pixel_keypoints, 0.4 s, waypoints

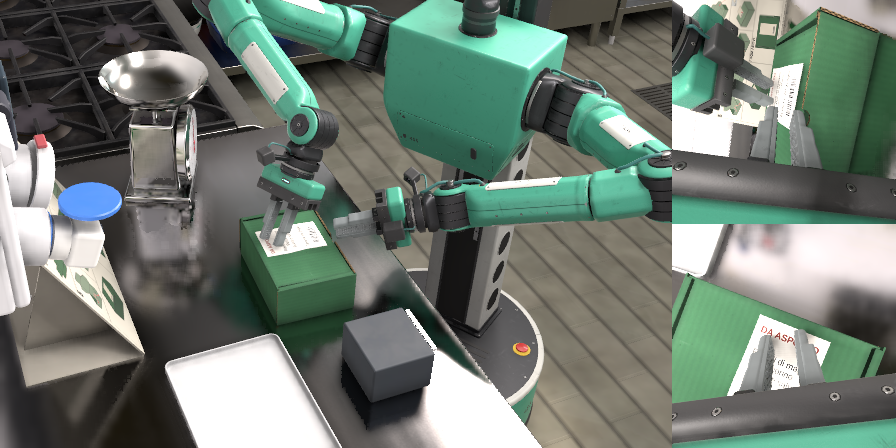R -114 22 1656, -36 92 18, -79 -40 46, 21. L 10 7 1676, -98 18 11, 21 71 67, 13. Base. Camera 1115, 5 -80 -60

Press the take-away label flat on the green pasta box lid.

R466416498451514499436502498 L597472481535512489527468472 B500500500
